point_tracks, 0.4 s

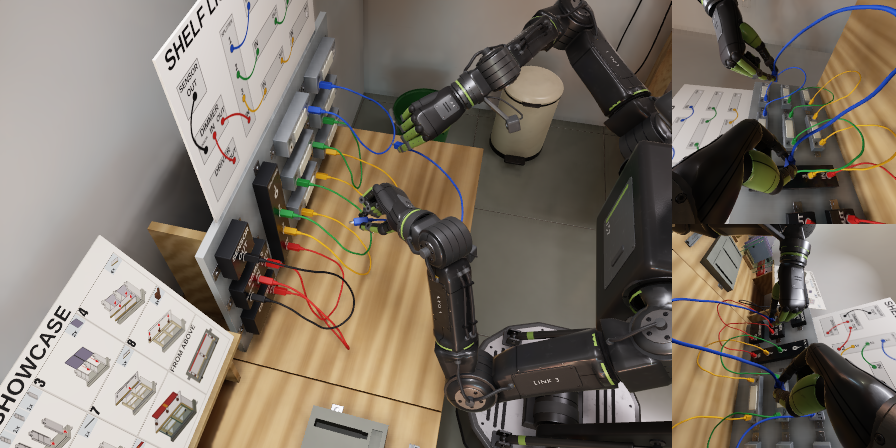R 142 -160 1078, -53 33 78, -62 48 -62, 0, tips 16 38 124, 16 59 126, 7 45 62, -10 43 55, -22 42 51. L 54 -9 1007, -67 28 69, -4 91 -41, 0, tips 19 -36 124, 16 -57 125, 7 -45 63, -10 -43 56, -22 -42 51. Base. Camera 1066, -5 -60 -80
0: (446.1, 114.7, 0.985)
1: (407.9, 142.0, 1.085)
2: (402.6, 145.8, 1.072)
3: (0.016, 0.038, 0.124)
4: (0.016, 0.059, 0.126)
5: (0.007, 0.045, 0.062)
6: (-0.010, 0.043, 0.055)
7: (-0.022, 0.042, 0.051)
10: (412.1, 198.7, 0.924)
11: (363.2, 223.1, 1.002)
12: (363.5, 213.4, 1.011)
13: (0.019, -0.036, 0.124)
14: (0.016, -0.057, 0.125)
15: (0.007, -0.045, 0.063)
16: (-0.010, -0.043, 0.056)
17: (-0.022, -0.042, 0.051)
base: (0.000, 0.000, 0.000)

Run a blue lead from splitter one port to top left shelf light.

0: (424.5, 103.9, 1.002)
1: (382.9, 136.6, 1.087)
2: (378.8, 139.9, 1.072)
3: (0.020, 0.067, 0.109)
4: (0.022, 0.028, 0.110)
5: (0.007, 0.046, 0.062)
7: (-0.021, 0.041, 0.051)
10: (378.1, 190.6, 0.917)
11: (333.9, 209.1, 1.006)
12: (336.1, 199.5, 1.013)
13: (0.021, -0.065, 0.111)
14: (0.022, -0.028, 0.110)
15: (0.006, -0.045, 0.063)
17: (-0.021, -0.041, 0.052)
